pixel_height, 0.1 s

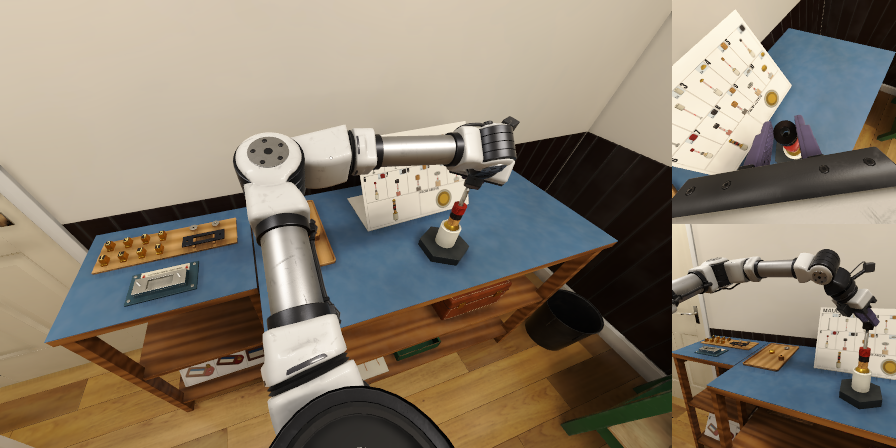R 343 361 543, 37 67 64, 87 -1 -50, 30. Base. Head 13 44. Camera 631, 0 69 72, 100 0 0

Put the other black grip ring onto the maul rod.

R472177268500500500470 B500500500 E500500
